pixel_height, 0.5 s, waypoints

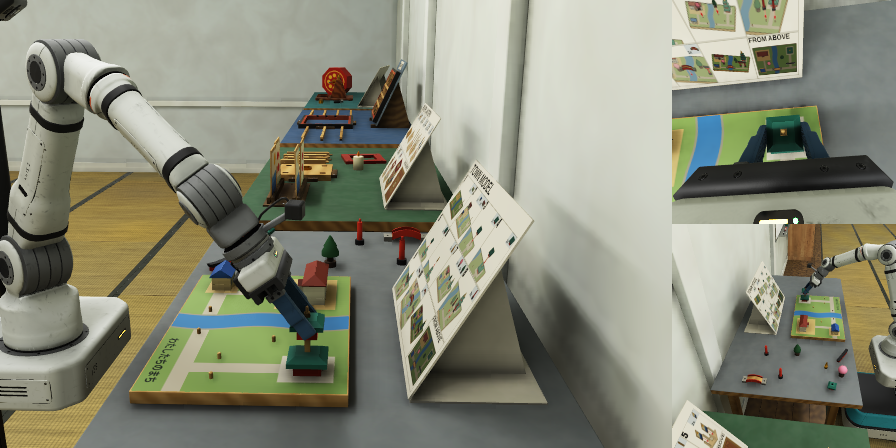R -40 397 883, 58 82 -1, -3 1 -100, 46. Base. Camera 495, 0 28 96, 100 0 0

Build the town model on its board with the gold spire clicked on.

R307336073500500500490
